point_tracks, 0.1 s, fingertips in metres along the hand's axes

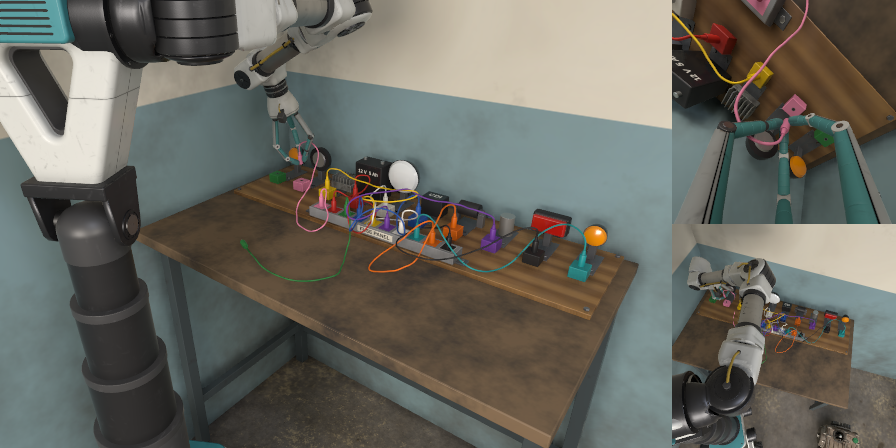R -98 -184 1463, 26 76 59, -87 -8 48, 7, tips 0 -7 198, 12 7 199, -7 4 198. Base. Camera 608, -1 -89 -46
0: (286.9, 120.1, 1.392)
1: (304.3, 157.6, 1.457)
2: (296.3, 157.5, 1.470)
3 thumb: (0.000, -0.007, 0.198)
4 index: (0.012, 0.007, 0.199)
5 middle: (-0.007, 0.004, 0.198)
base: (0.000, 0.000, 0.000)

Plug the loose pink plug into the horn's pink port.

0: (289.3, 129.0, 1.407)
1: (303.4, 167.2, 1.470)
2: (297.4, 166.9, 1.479)
3 thumb: (0.000, 0.003, 0.195)
4 index: (-0.005, -0.003, 0.193)
5 middle: (0.007, -0.003, 0.192)
